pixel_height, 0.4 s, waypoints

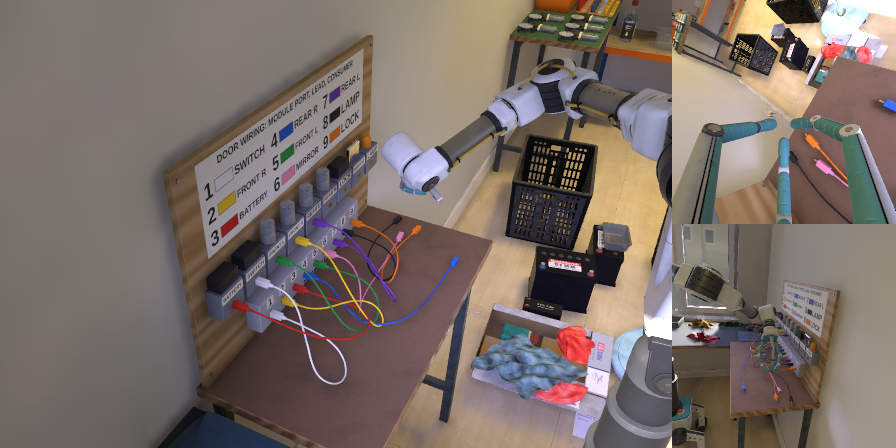R 252 871 1388, 35 71 60, -36 70 -62, 23, tips 0 -18 200, 16 8 200, -15 8 199. Base. Camera 1025, 0 58 82, 100 0 0

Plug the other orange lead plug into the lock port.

R428208090499514500499t500500500i500500500m499500500 B500500500
